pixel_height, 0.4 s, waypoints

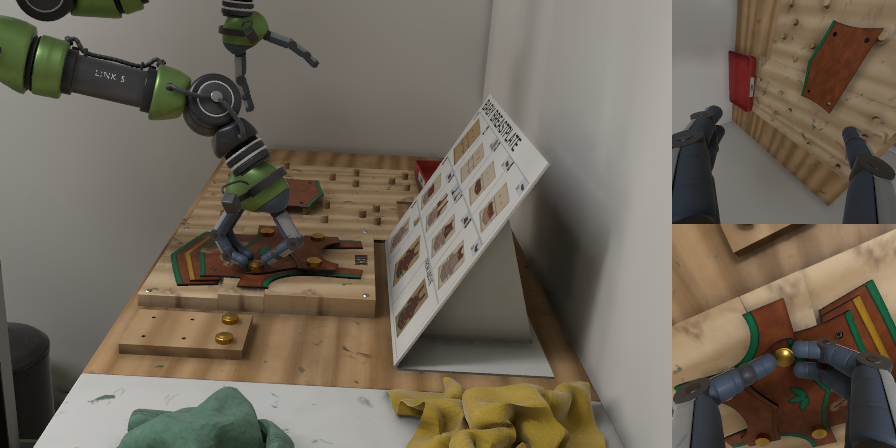R -95 441 1052, -1 100 0, -95 -1 31, 15, tips 0 -16 128, 12 16 130, -12 16 130. L -97 257 1527, 58 81 11, -79 59 -15, 126, tips 0 75 145, 12 -74 147, -12 -74 147. Base. Camera 453, 1 33 94, 100 -4 0

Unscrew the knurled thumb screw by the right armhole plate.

R255264014500601500509t500495502i500504500m500504500 L279081196500501501500 B500500500
